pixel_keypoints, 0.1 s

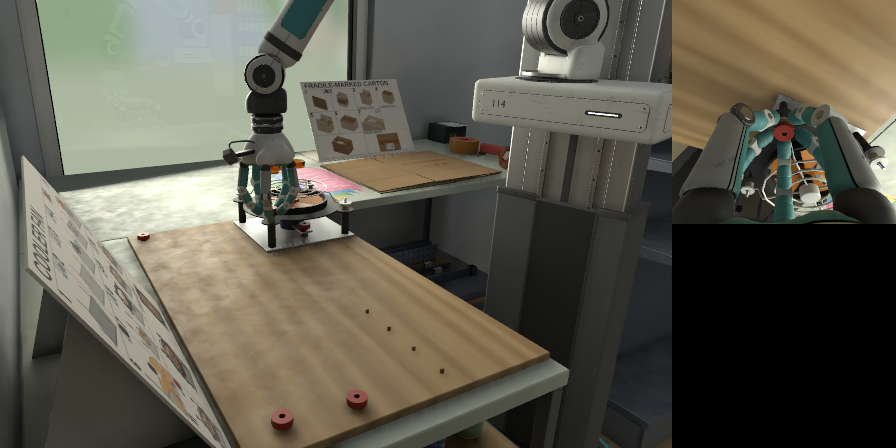R -130 -34 1048, -1 94 34, 0 -34 94, 29, tips 0 -22 146, 21 -7 147, 13 18 147, -13 19 147, -21 -6 146. Base. Camera 1243, 1 -94 -33

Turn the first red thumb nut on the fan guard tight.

R432383500432480497435467503t500500500i500499500m500500500r500500500l500501500
